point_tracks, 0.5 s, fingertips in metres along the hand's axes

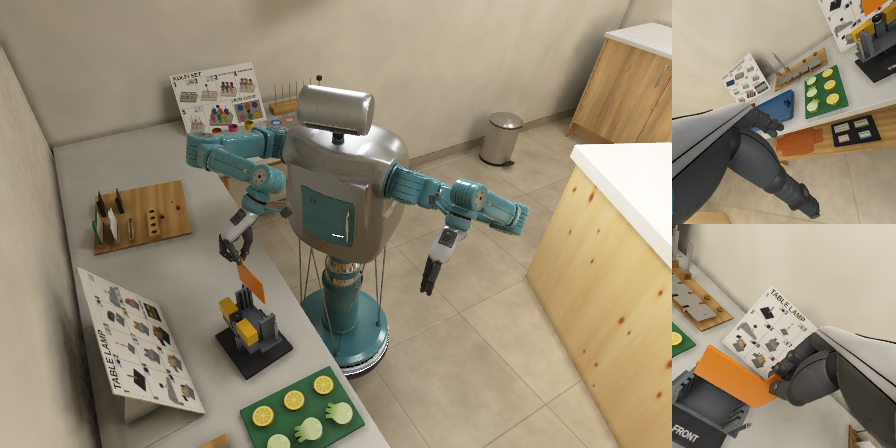R -253 89 1133, -5 81 58, -80 31 -52, 0, tips 15 37 124, 25 50 126, 6 52 125. L 251 129 1121, -3 75 66, 50 -56 66, 96, tips 15 12 123, 21 -106 124, 4 -106 125. Base. Camera 1129, 3 -75 -66
0: (233.7, 219.3, 1.064)
1: (241.0, 255.8, 1.138)
2: (234.0, 258.6, 1.128)
3 thumb: (0.015, 0.037, 0.124)
4 index: (0.025, 0.050, 0.126)
5 middle: (0.006, 0.052, 0.125)
10: (441.5, 239.1, 1.042)
11: (440.4, 259.3, 1.159)
12: (424.6, 288.1, 1.083)
13 thumb: (0.015, 0.012, 0.123)
14 index: (0.021, -0.106, 0.124)
15 middle: (0.004, -0.106, 0.125)
base: (0.000, 0.000, 0.000)

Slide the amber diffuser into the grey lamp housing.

0: (239.2, 230.6, 1.082)
1: (246.2, 266.0, 1.156)
2: (239.3, 268.8, 1.145)
3 thumb: (0.017, 0.051, 0.119)
4 index: (0.022, 0.042, 0.123)
5 middle: (0.006, 0.046, 0.122)
10: (441.3, 239.0, 1.043)
11: (440.3, 259.1, 1.160)
12: (424.4, 287.9, 1.083)
